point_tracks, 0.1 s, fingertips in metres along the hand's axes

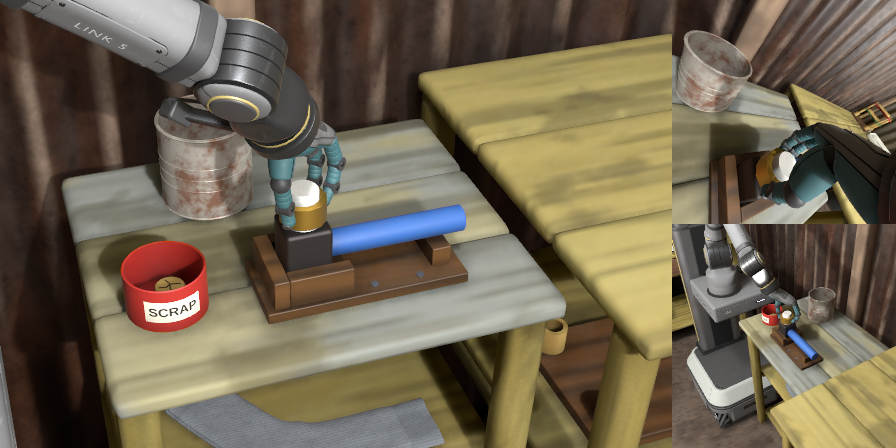R -30 -19 987, -2 82 58, 53 -48 70, 37, tips 12 14 104, 20 64 105, 4 63 105. Base. Camera 666, 1 -81 -59
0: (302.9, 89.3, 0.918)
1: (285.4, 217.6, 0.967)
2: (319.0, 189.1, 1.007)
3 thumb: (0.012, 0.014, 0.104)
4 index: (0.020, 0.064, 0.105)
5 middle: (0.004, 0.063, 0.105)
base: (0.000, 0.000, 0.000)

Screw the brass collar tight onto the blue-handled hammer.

0: (301.3, 89.2, 0.918)
1: (283.2, 209.8, 0.978)
2: (320.9, 195.8, 0.997)
3 thumb: (0.018, 0.058, 0.085)
4 index: (0.018, 0.041, 0.098)
5 middle: (0.004, 0.043, 0.097)
